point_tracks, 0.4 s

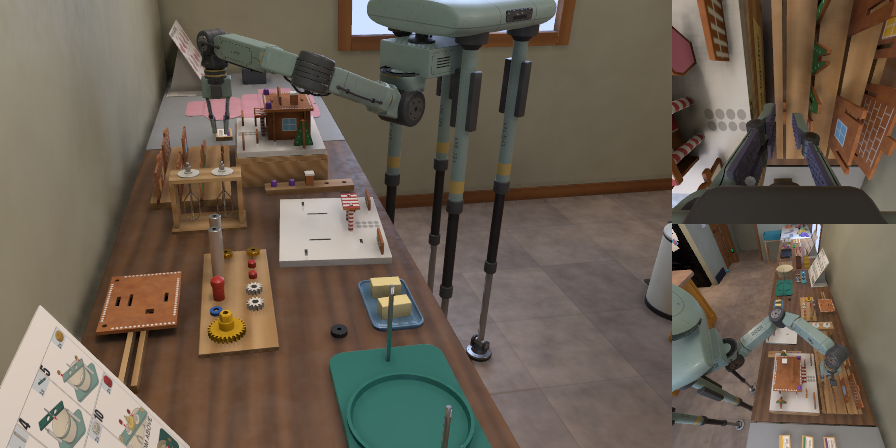R -346 -290 1793, 0 90 43, -99 7 -15, 21. Base. Camera 678, 1 -89 -45
0: (215.7, 85.6, 1.742)
1: (226.1, 125.5, 1.796)
2: (212.2, 126.1, 1.790)
base: (0.000, 0.000, 0.000)

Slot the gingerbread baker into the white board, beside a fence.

0: (216.5, 95.5, 1.771)
1: (226.5, 134.5, 1.826)
2: (212.8, 135.1, 1.820)
